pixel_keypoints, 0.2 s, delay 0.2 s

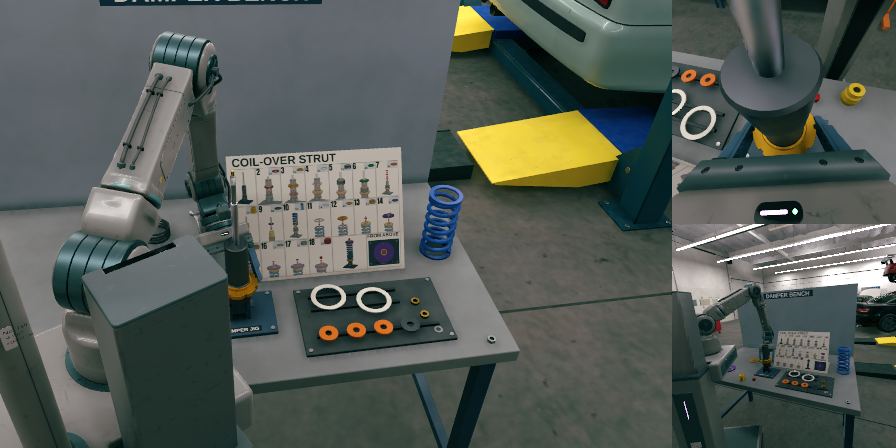R -211 125 1359, 32 95 -3, -85 27 -44, 84. Base. Camera 1053, 6 -79 -62

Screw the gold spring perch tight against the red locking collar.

R407503509423587484380583517 B500500500
